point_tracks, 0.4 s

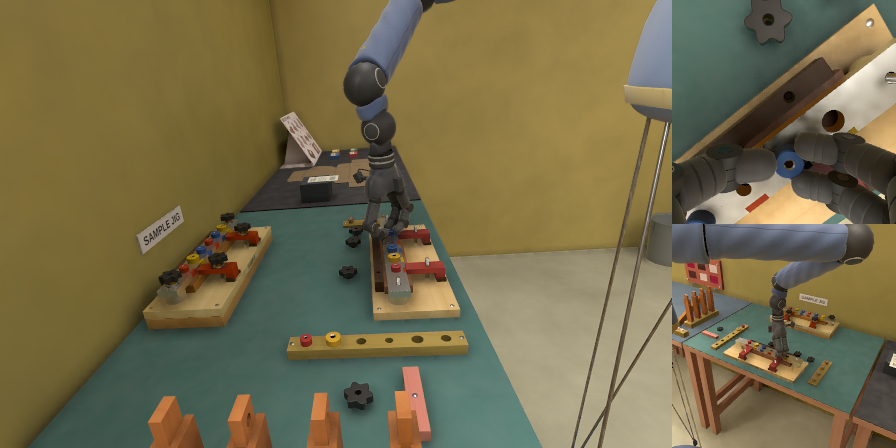R 131 25 932, 14 90 42, 70 -39 60, 11, tips 0 -17 158, 15 17 160, -15 17 160. Camera 426, -9 -93 -36
0: (383.3, 187.8, 0.883)
1: (383.8, 235.5, 0.923)
2: (391.4, 230.4, 0.942)
3: (0.000, -0.017, 0.158)
4: (0.015, 0.017, 0.160)
5: (-0.015, 0.017, 0.160)

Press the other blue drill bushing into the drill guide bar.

0: (383.5, 188.3, 0.884)
1: (383.3, 236.3, 0.923)
2: (392.2, 230.4, 0.944)
3: (0.000, -0.020, 0.158)
4: (0.015, 0.020, 0.161)
5: (-0.015, 0.020, 0.160)
